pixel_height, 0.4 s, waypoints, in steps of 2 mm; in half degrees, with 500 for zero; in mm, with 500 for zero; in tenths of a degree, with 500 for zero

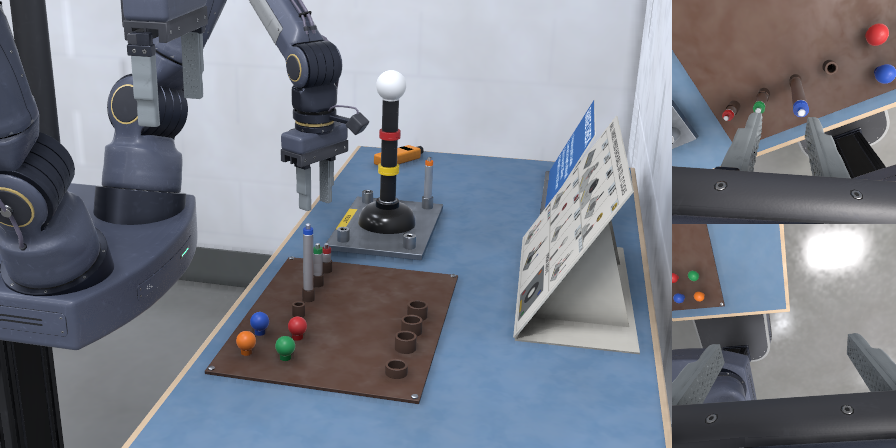R -175 254 987, 0 100 0, -24 0 -97, 110. L -30 537 1450, 1 100 0, -68 1 -73, 38. Base. Camera 1482, 0 37 93, 100 -1 0

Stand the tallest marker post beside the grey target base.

R171099614 L307202471499500500500 B500500500
